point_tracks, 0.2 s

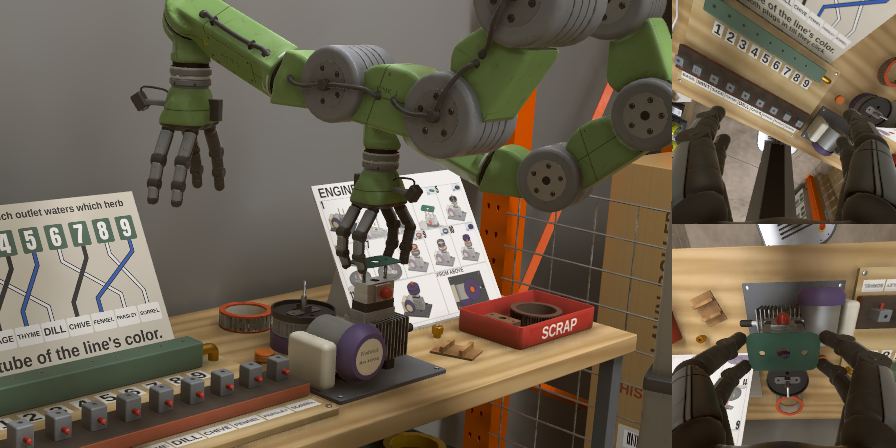R 65 57 1842, -5 98 21, -72 11 -68, 80, tips 19 -49 146, 18 47 146, -18 47 146, -18 -48 146. L -218 -52 1641, -5 98 21, 30 -18 93, 126, tips 18 74 147, 18 -74 147, -18 -74 147, -18 74 147. Base. Camera 635, 5 -98 -21
0: (378.3, 185.8, 1.817)
1: (395.2, 253.5, 1.876)
2: (352.6, 261.7, 1.808)
3: (0.019, -0.049, 0.146)
4: (0.018, 0.047, 0.146)
5: (-0.018, 0.047, 0.146)
6: (-0.018, -0.048, 0.146)
10: (188.7, 105.8, 1.616)
11: (207.0, 180.2, 1.710)
12: (164.3, 195.5, 1.573)
13: (0.018, 0.074, 0.147)
14: (0.018, -0.074, 0.147)
15: (-0.018, -0.074, 0.147)
16: (-0.018, 0.074, 0.147)
base: (0.000, 0.000, 0.000)

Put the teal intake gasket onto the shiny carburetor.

0: (377.9, 190.6, 1.817)
1: (391.5, 258.6, 1.872)
2: (355.9, 265.9, 1.813)
3: (0.019, -0.048, 0.146)
4: (0.018, 0.044, 0.146)
5: (-0.018, 0.044, 0.147)
6: (-0.018, -0.044, 0.146)
10: (188.9, 105.7, 1.616)
11: (207.1, 180.1, 1.709)
12: (164.4, 195.4, 1.573)
